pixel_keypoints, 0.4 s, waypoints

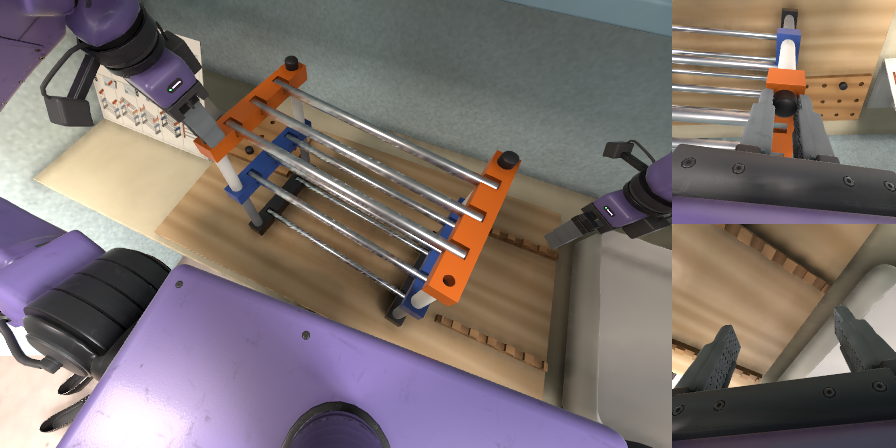R 461 16 503, 0 44 90, 96 -26 12, 94. L -190 -137 387, 11 31 94, -77 -57 28, 23. Base. Head 20 64. Camera 632, 0 -44 -90

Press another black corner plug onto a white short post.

R804462501 L303248500358346506382374495 B500500500
